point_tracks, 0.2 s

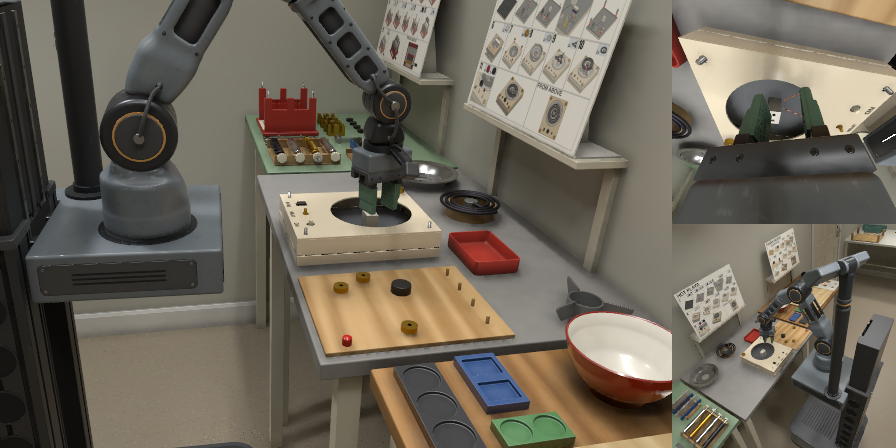R 78 -39 1103, -4 92 40, -83 19 -52, 38. Base. Camera 501, 5 -92 -40
0: (382.5, 138.2, 1.055)
1: (390.1, 199.3, 1.118)
2: (364.8, 204.6, 1.088)
base: (0.000, 0.000, 0.000)

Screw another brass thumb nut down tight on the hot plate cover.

0: (373.8, 146.7, 1.004)
1: (376.8, 208.1, 1.075)
2: (361.6, 218.6, 1.028)
base: (0.000, 0.000, 0.001)
